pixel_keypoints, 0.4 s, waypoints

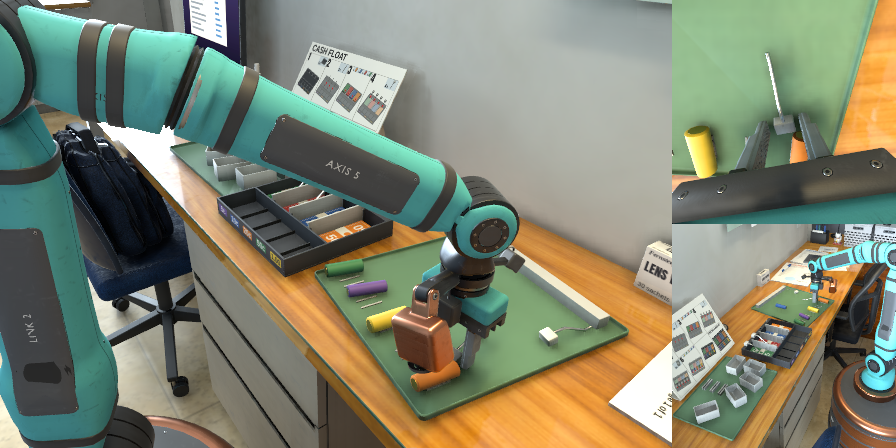R 173 184 752, 0 86 51, 67 38 -64, 38. Camera 561, 0 -87 -50

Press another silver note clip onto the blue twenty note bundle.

R627587499610680483622691516
